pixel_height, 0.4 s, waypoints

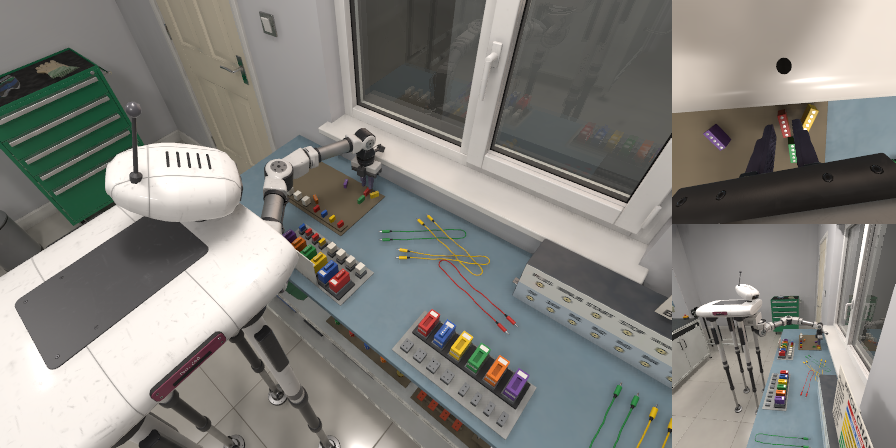R 17 1069 1151, 1 100 0, 82 0 -57, 22. Base. Camera 1127, -8 75 66, 99 10 0

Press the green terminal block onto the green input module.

R367185049500500500500 B500500500
